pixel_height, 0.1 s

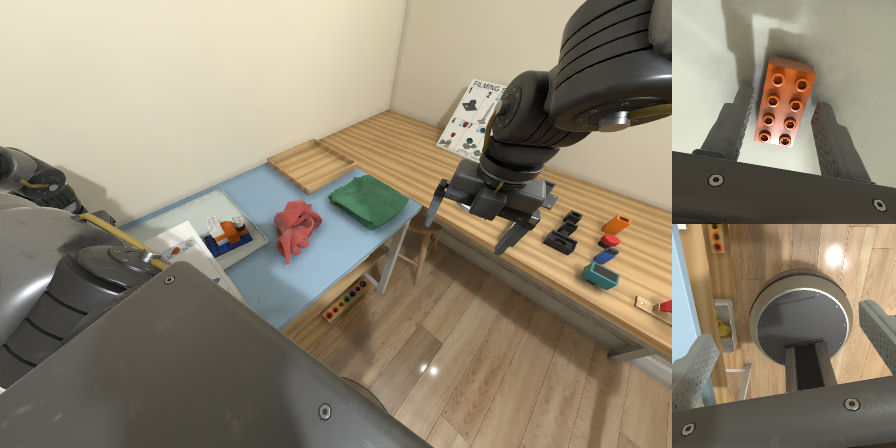R 228 307 257, 0 100 0, 84 0 -54, 110. L -666 544 389, 0 100 0, 85 0 53, 46. Base. Camera 570, 0 74 67, 100 0 0

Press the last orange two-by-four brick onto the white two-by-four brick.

R463231263 L111249026500500500460 B500500500
